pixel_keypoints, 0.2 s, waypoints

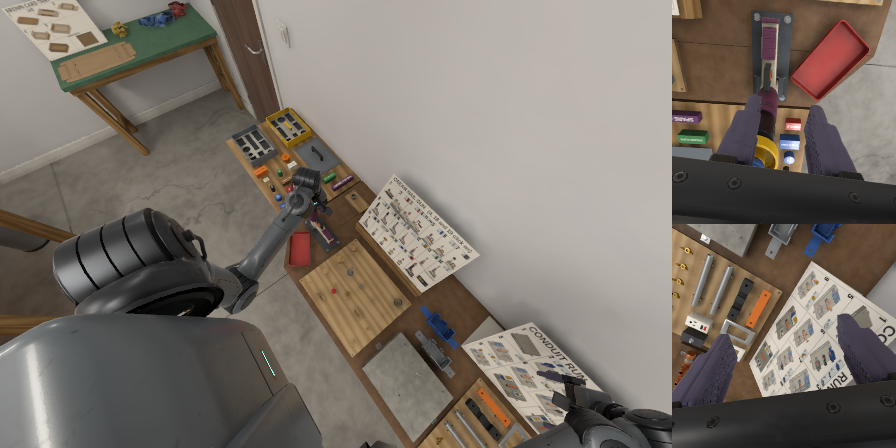R 514 424 539, 0 40 92, 20 -90 39, 94. L -82 -44 851, 0 41 91, -86 47 -20, 42. Base. Camera 1054, 0 -40 -91

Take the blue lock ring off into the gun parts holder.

R765790501 L468424502465459500480447502 B500500500
